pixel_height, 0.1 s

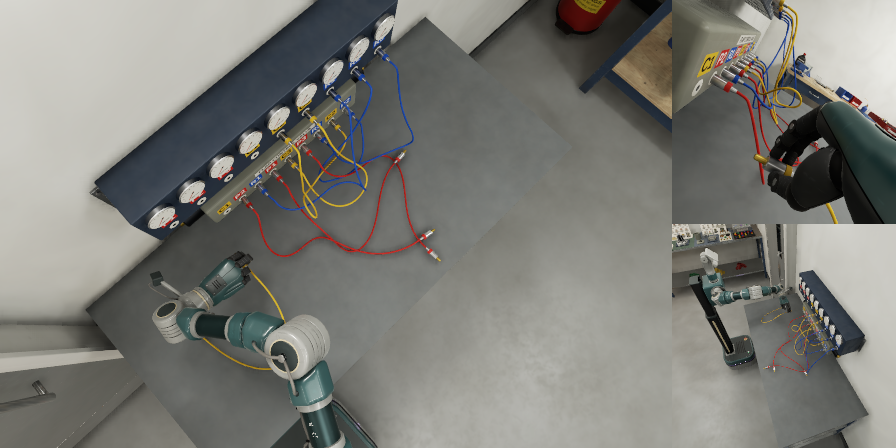R -239 1161 169, 29 86 41, 68 -49 55, 10, tips 15 33 123, 24 57 125, 6 58 124, -10 42 56, -22 42 51. Base. Camera 1322, 0 97 22, 100 0 0

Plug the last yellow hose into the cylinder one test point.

R250248173504497496490t503526489i498488495m499490495r500500500l501499500 B500500500
